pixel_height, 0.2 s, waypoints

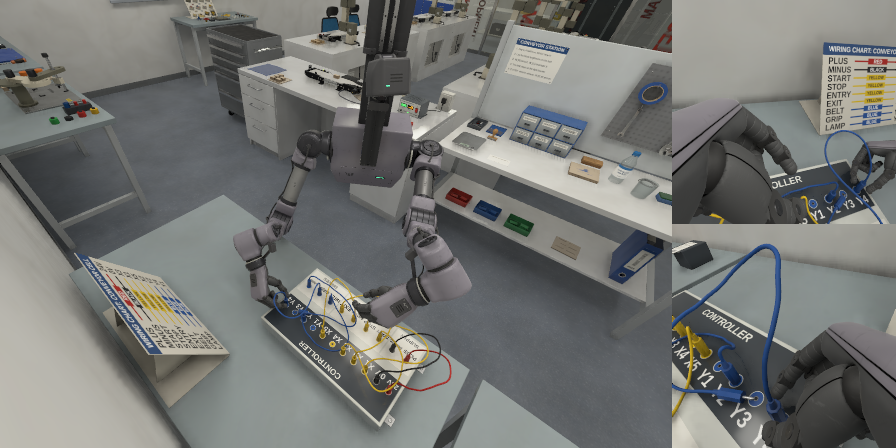R -114 855 540, 69 73 -3, -22 17 -96, 10, tips 15 29 124, 22 64 126, 5 43 74, -11 40 66, -27 38 59. L 109 652 418, -44 73 53, 67 -12 73, 11, tips 15 -28 125, 22 -65 126, 5 -44 74, -11 -40 66, -27 -38 59. Base. Camera 936, 4 68 73, 100 -6 0

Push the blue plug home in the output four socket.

R283297089500500500499t500501500i500498500m500500500r500500500l500500500 L362299284500500500499t499500500i500500500m500500500r500500500l500500500 B500500500
